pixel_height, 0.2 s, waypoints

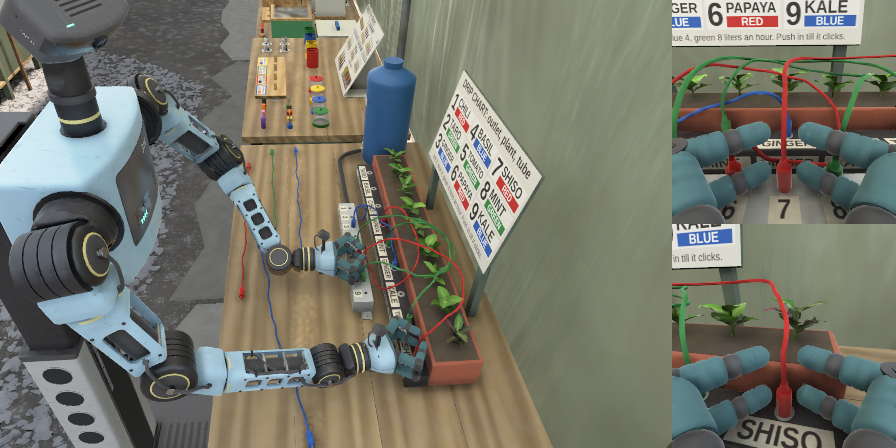R 218 848 649, 96 1 28, 28 0 -96, 20, tips 19 -18 109, 19 18 109, -19 18 109, -19 -18 109. L 108 847 905, 100 1 9, 9 2 -100, 19, tips 19 18 109, 19 -18 109, -19 -18 109, -19 18 109. Base. Camera 926, 2 63 77, 100 -3 0

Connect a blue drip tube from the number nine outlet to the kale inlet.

R420341082500500500499t500500500i500500500m500500500r500499500 L363255083500500500499t500500501i500500500m500500500r500499500 B500500500
